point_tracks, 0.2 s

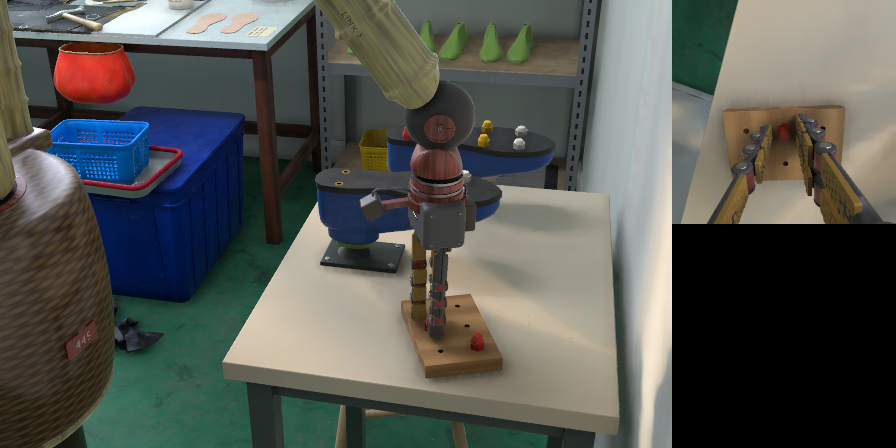R 126 118 1138, 2 88 48, -15 -47 87, 29. Camera 697, -3 -88 -48
0: (434.1, 232.9, 1.081)
1: (435.8, 323.3, 1.117)
2: (426.5, 302.4, 1.160)

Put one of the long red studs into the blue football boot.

0: (433.8, 237.0, 1.085)
1: (435.9, 327.0, 1.120)
2: (426.6, 306.0, 1.163)
